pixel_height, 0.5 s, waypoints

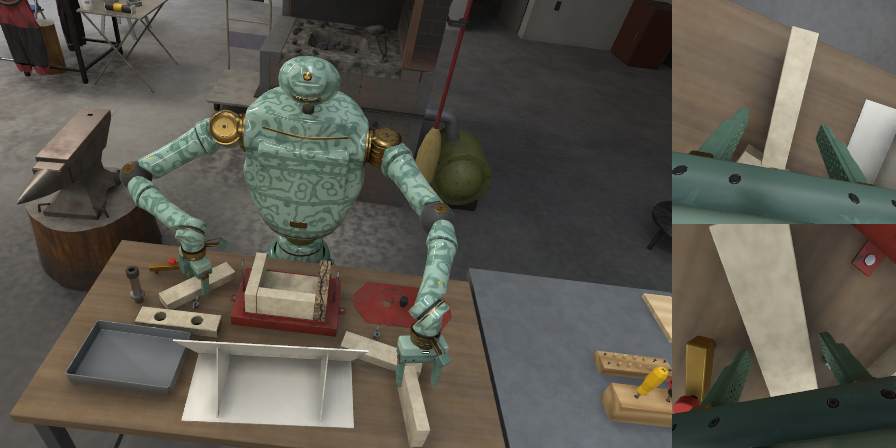R -313 1079 982, 1 100 0, 67 0 -75, 78. L 305 993 633, 3 96 -26, -100 1 -9, 78. Base. Camera 1108, 7 63 77, 99 -10 0

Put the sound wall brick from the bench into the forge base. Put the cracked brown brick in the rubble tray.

R204259131500520500500 L416379116 B500500500
